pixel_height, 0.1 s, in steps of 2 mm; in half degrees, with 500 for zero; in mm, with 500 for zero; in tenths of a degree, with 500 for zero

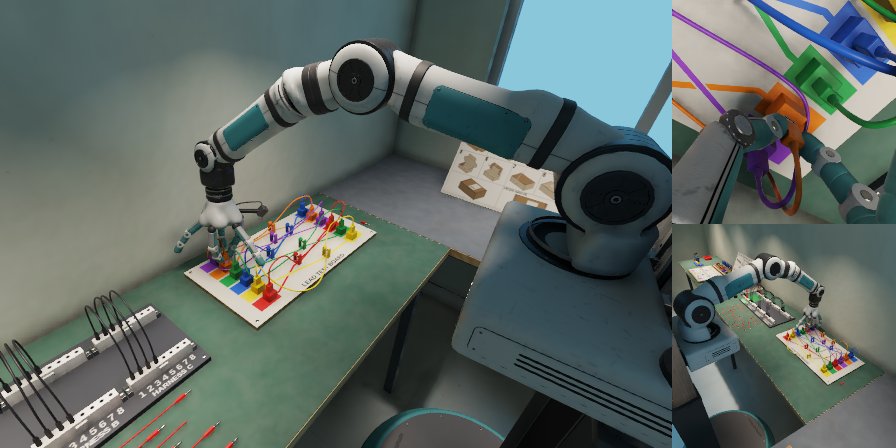R -244 548 694, 2 99 -13, -76 -7 -65, 78, tips 0 -9 147, 112 -37 129, 6 17 149, -67 92 131, -54 -17 147. Base. Camera 1367, 4 54 84, 100 -7 0

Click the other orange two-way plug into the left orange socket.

R225254407500500500485t500509496i499502501m495484492r498502497l500500500
